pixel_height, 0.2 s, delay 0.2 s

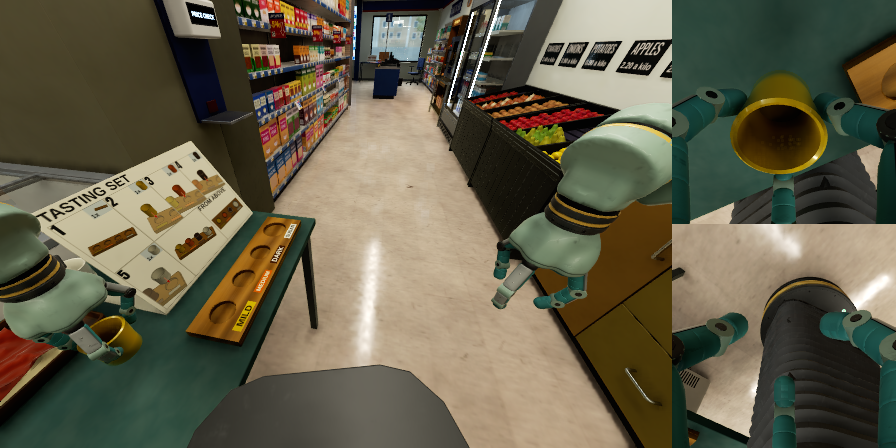R 303 324 229, 0 100 0, 0 0 -100, 60, tips 0 -38 147, 33 19 147, -33 19 146. L -386 388 183, 0 100 2, 23 -2 97, 54, tips 0 32 146, 33 -19 147, -29 -17 146. Base. Head -5 38. Camera 522, 0 62 79, 100 0 0

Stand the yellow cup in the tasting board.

R513290198500500500499t500501500i500500500m500500500 L186293135500541500485t500489496i484510495m513507495 B500500500
